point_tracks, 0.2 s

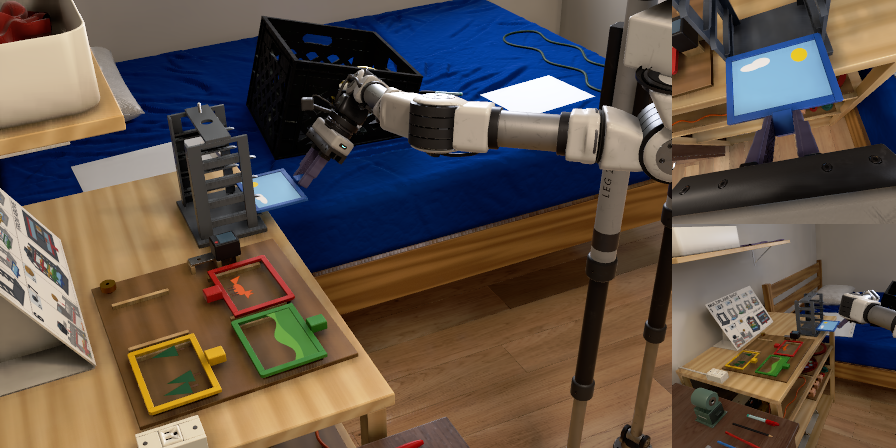R -69 -95 1755, -58 79 17, -38 -45 81, 23. Base. Camera 878, -5 -85 -52
0: (335.4, 129.9, 1.734)
1: (305.2, 181.3, 1.737)
2: (298.0, 172.9, 1.772)
base: (0.000, 0.000, 0.000)

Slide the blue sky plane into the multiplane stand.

0: (333.3, 130.5, 1.733)
1: (300.9, 179.5, 1.745)
2: (297.7, 175.6, 1.761)
